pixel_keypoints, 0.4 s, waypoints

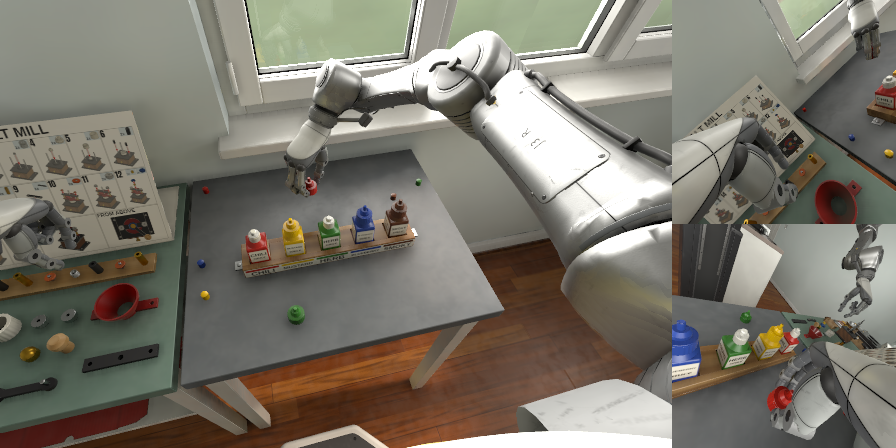R -61 -92 784, -1 62 78, -68 57 -46, 26, tips 15 30 134, 26 72 135, 6 73 135, -11 46 60. L -462 48 557, 0 63 78, 2 78 -63, 13, tips 15 -30 134, 17 -71 135, 7 -47 81, -11 -44 72. Base. Head -13 51. Camera 657, 0 -63 -78

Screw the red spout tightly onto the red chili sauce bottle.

R456384453461439458461455458t502521494i498490498m500489496r500499501 L172470500223551503231530497t500499500i500500500m500500500r500500500 B500500500
